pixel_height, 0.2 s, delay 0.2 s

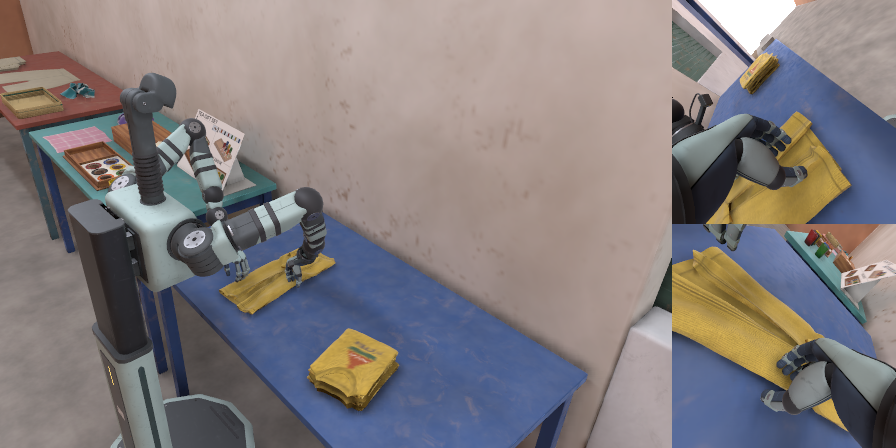R -126 1124 1512, -3 99 -16, -57 12 81, 34, tips 13 16 104, 17 63 105, 3 63 106, -11 63 102. L -322 1072 1469, -8 99 -10, -78 0 63, 34, tips 13 -16 105, 18 -63 105, 3 -63 105, -10 -63 102. Base. Camera 1151, 1 51 86, 100 -2 0

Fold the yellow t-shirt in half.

R296284020500500500501t500499500i500500500m500500500r500500500 L232275080500500500499t500500500i500501500m500500500r500500500
